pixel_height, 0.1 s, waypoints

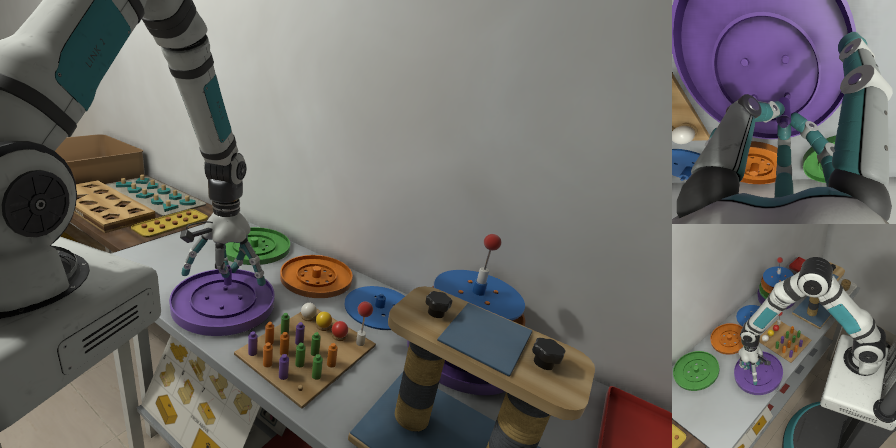R -211 509 831, 0 100 0, 9 0 100, 12, tips 0 -13 145, 89 -29 145, 8 12 145, -8 12 145, -89 -29 145. Base. Camera 583, 4 40 91, 100 -9 0

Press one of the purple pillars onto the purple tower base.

R225270070500499500488t500522485i500500500m487483486r513483486l500500500 B500500500
